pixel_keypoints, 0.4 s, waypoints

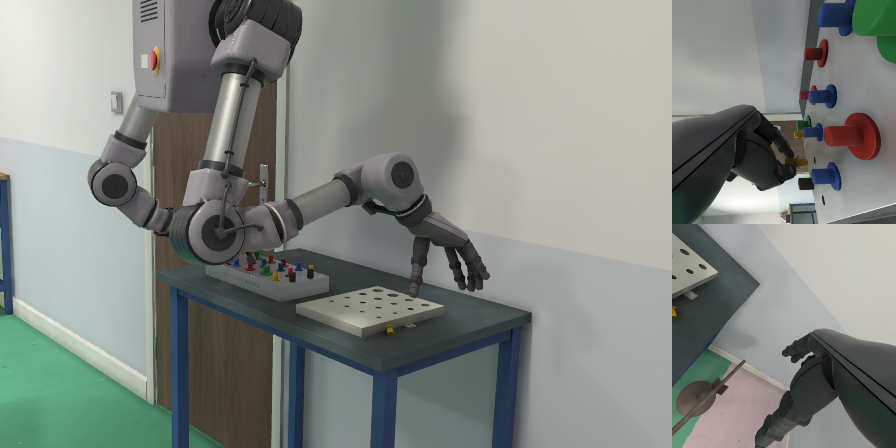R 183 110 1314, 6 100 2, 85 -6 53, 96, tips 15 -12 123, 26 105 124, 5 106 125, -16 106 122, -40 102 103. L -258 55 1985, -54 40 74, -64 36 -67, 1, tips 15 -34 124, 21 -54 126, 5 -45 63, -12 -43 56, -28 -40 51. Base. Camera 500, 3 -98 -18

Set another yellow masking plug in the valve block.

R599490500 L423504500400532502404530499t503494498i500505498m500501502r500501501l500500502 B500500500
